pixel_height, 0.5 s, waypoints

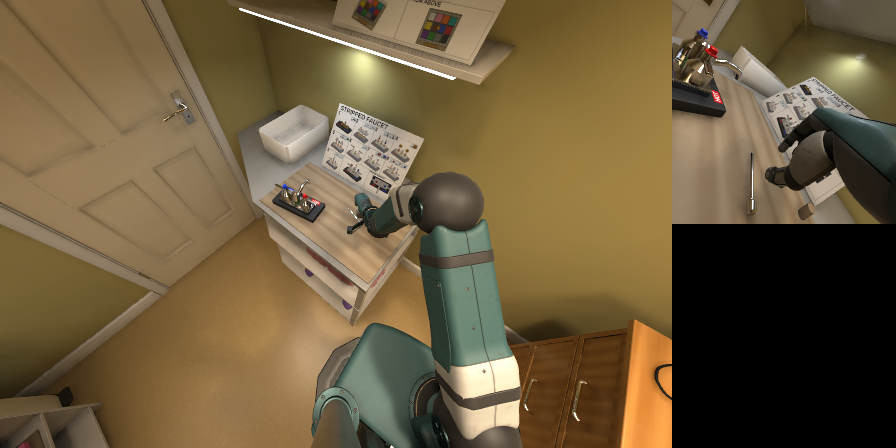R 88 728 552, -8 92 37, -14 -38 91, 17, tips 15 24 124, 15 68 125, 6 44 74. Base. Head 35 57. Camera 814, 0 84 55, 100 0 0

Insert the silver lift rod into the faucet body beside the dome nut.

R360213075486538552499t500500500i500500500m499500500 B500500500
